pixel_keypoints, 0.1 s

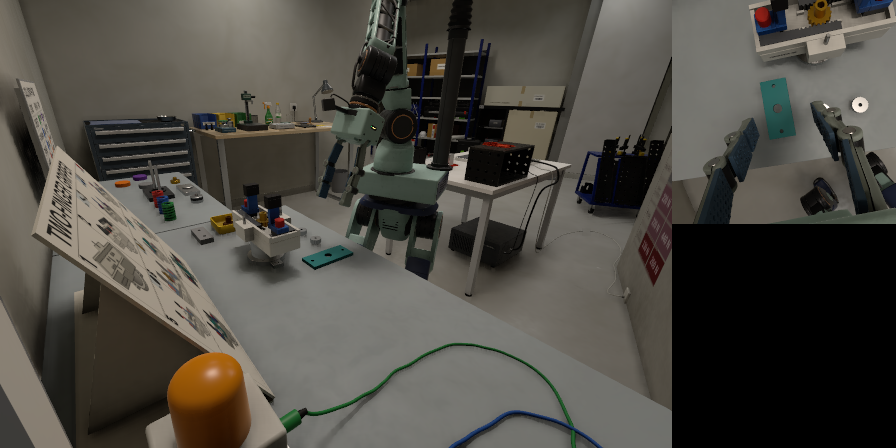R -2 -69 697, -32 94 10, -67 -30 68, 65. Base. Camera 349, 1 -92 -38

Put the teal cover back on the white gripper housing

R526401514520484520498470514 B500500500
